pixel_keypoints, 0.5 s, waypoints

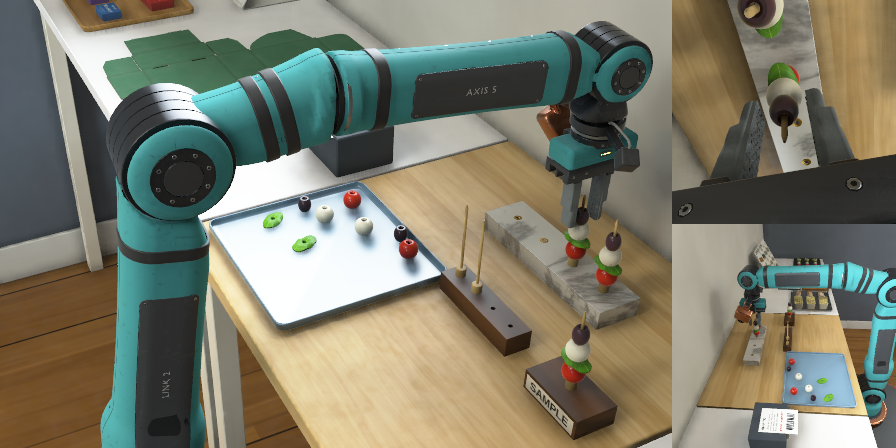R 336 -15 1286, 0 83 56, -90 25 -37, 33. Camera 834, 0 -82 -57

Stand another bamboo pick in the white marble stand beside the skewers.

R758332480758444481729457482
